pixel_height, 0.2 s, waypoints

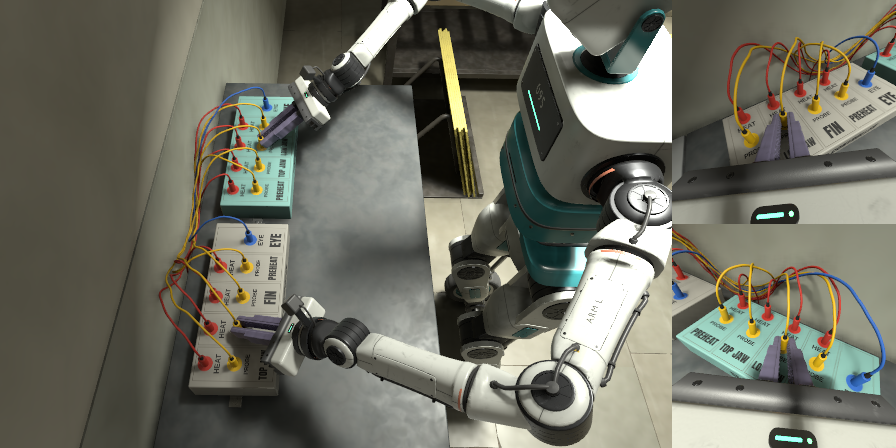R -166 894 837, -77 57 -30, -36 0 93, 12. L -173 893 353, -76 56 32, 39 0 92, 12. Base. Camera 971, 1 83 55, 100 -1 0

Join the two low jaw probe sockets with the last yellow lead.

R264138079500500500528 L241326080500500500528 B500500500
